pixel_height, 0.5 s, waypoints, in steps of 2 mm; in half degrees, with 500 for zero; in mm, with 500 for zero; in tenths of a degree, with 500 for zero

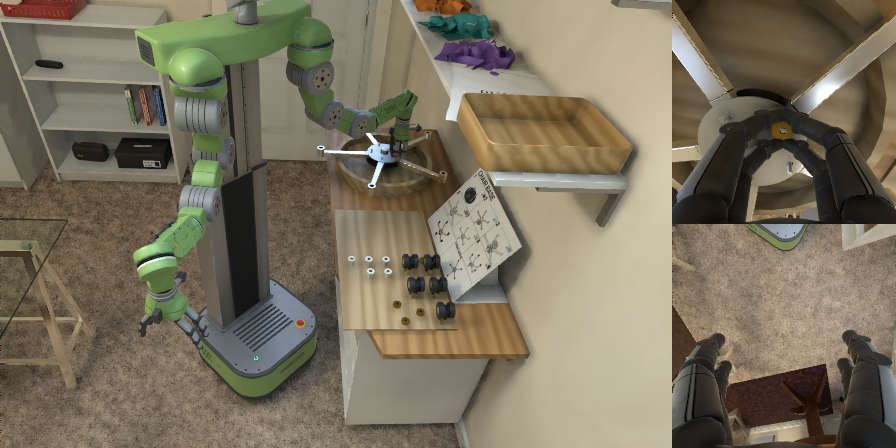R -334 1002 716, 0 100 0, 98 0 -19, 126, tips 18 -74 147, 18 74 147, -18 74 147, -18 -74 147. L 343 1102 1766, 0 100 0, 21 0 -98, 0, tips 19 2 145, 18 -5 145, -18 -4 145, -18 2 146. Base. Camera 1978, 5 65 76, 100 -7 0

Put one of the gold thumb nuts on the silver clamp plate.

R173332488500500500500 L396153439500449500511t500511502i500491502m500489502r500512502 B500500500
